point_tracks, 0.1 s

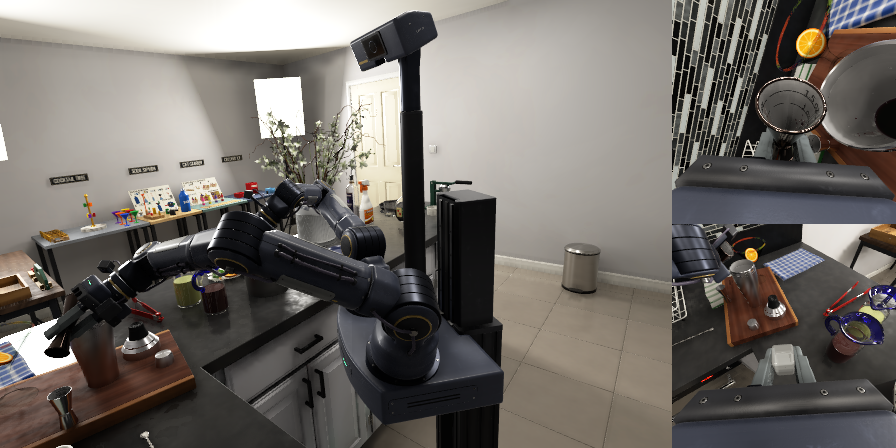R -282 80 1021, -66 74 -8, -34 -21 92, 25. L -554 224 714, -64 63 -44, 20 69 70, 23. Base. Camera 1466, -8 -96 -25
0: (264.6, 219.7, 1.030)
1: (236.7, 253.1, 1.000)
2: (235.4, 248.8, 1.041)
10: (112.5, 292.3, 0.766)
11: (65.3, 340.2, 0.729)
12: (49.3, 330.1, 0.699)
base: (0.000, 0.000, 0.000)

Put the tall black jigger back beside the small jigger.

0: (260.3, 220.7, 1.021)
1: (232.0, 254.4, 0.993)
2: (230.9, 250.2, 1.031)
10: (110.6, 291.6, 0.757)
11: (64.7, 337.5, 0.731)
12: (56.7, 335.1, 0.714)
